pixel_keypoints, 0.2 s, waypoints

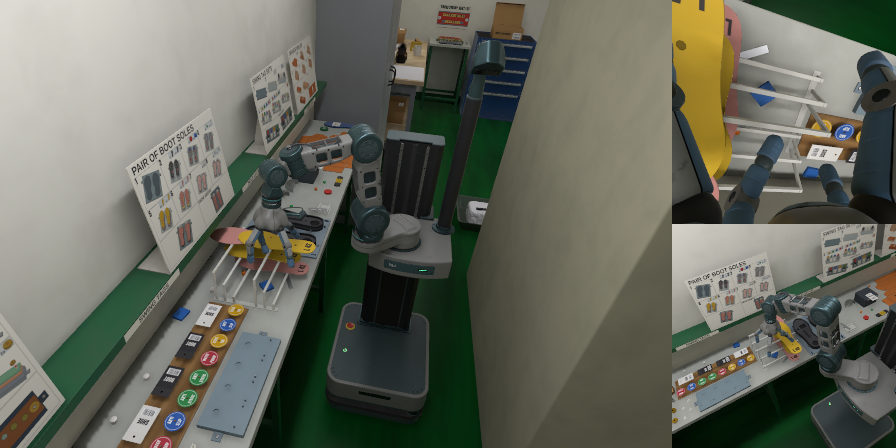R -214 85 1334, -11 89 43, -64 27 -72, 160, tips 0 -123 138, 100 0 154, 0 72 158, -14 0 158. Base. Camera 1855, 5 -82 -56

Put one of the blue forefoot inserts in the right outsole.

R425495480442536480400561466t500497498i500500500m500500500r500500500 B500500500
